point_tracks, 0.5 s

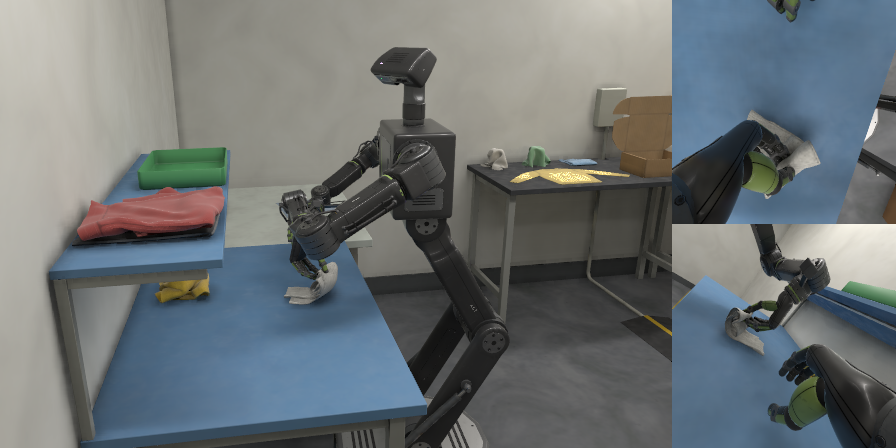R -104 74 1947, -17 97 -15, -31 -20 -93, 42, tips 15 18 125, 21 75 125, 4 76 125, -13 76 122, -28 78 110. L -40 141 1731, 66 73 -16, 55 -62 -56, 5, tips 15 -37 124, 20 -56 125, 4 -57 125, -13 -52 122, -28 -54 109. Base. Camera 1574, -1 -95 -31
0: (310.0, 210.1, 1.966)
1: (307.0, 246.7, 1.976)
2: (300.4, 243.7, 1.918)
3: (0.015, 0.018, 0.125)
4: (0.021, 0.075, 0.125)
5: (0.004, 0.076, 0.125)
6: (-0.013, 0.076, 0.122)
7: (-0.028, 0.078, 0.110)
10: (294.9, 240.7, 1.751)
11: (323.7, 268.2, 1.724)
12: (319.2, 273.1, 1.738)
13: (0.015, -0.037, 0.124)
14: (0.020, -0.056, 0.125)
15: (0.004, -0.057, 0.125)
16: (-0.013, -0.052, 0.122)
17: (-0.028, -0.054, 0.109)
base: (0.000, 0.000, 0.000)

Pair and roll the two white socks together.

0: (309.9, 210.1, 1.966)
1: (307.0, 246.7, 1.976)
2: (300.3, 243.7, 1.919)
5: (0.004, 0.075, 0.125)
10: (282.9, 251.4, 1.780)
11: (316.2, 268.2, 1.738)
12: (314.3, 273.6, 1.747)
13: (0.016, -0.048, 0.121)
14: (0.021, -0.051, 0.123)
15: (0.004, -0.056, 0.124)
